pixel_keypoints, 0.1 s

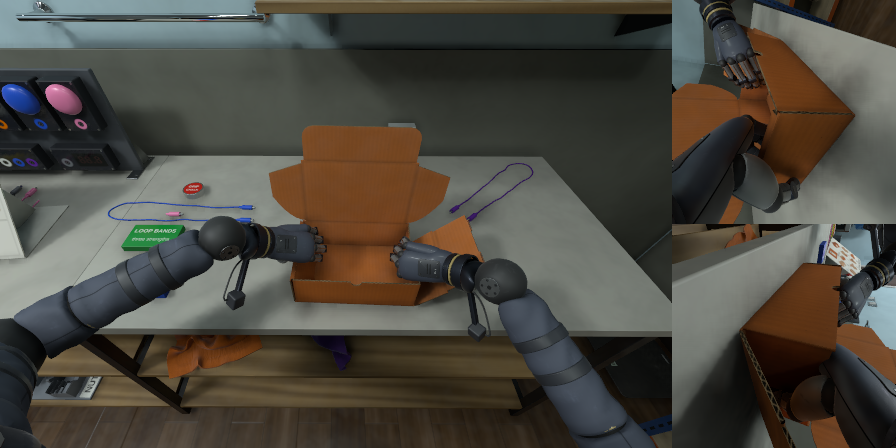R 160 78 668, 1 -16 99, -100 2 1, 0, tips 16 40 124, 21 52 126, 5 52 124, -12 50 122, -28 50 109. L -76 68 672, 3 14 99, -100 -2 3, 31, tips 15 -26 123, 21 -75 125, 4 -70 125, -12 -67 122, -27 -70 109. Base. Head 10 45. Camera 563, 0 -71 -71

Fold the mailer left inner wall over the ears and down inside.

R584579509573553508565553508t505539477i497471483m500494497r501495498l501499500 L453540505455543505473543504t500496500i500504500m500505499r500500500l500502500
